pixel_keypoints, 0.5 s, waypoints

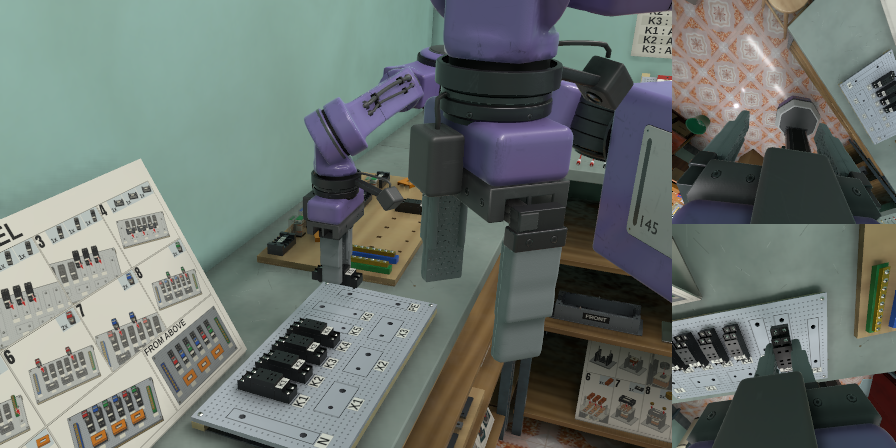R 1 68 1023, 0 92 40, 40 -37 84, 22. L 91 47 452, -1 92 39, -28 -37 88, 94. Camera 549, 1 -92 -39

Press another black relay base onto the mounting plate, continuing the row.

R488479467486601476491592459 L655336500602552500683675500
